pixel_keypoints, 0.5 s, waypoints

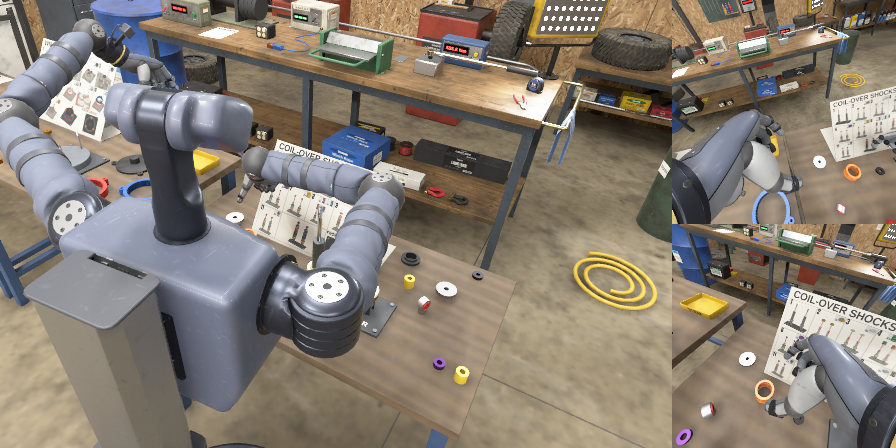R -234 -90 1279, -45 58 67, 43 -52 74, 48, tips 15 4 124, 16 90 125, 6 44 75, -10 40 66, -21 39 60. L -462 -345 1268, 36 84 41, -40 53 -75, 47, tips 15 -4 124, 15 -89 125, 6 -43 74, -10 -40 66, -21 -39 59. Base. Camera 1687, 5 -80 -60

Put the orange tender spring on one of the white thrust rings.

R425469592405512591417497583t500500500m500500500r500500500l500500500 L306244500320316497339302502t500501500i500500500m500500501r500500499l500500500 B500500500
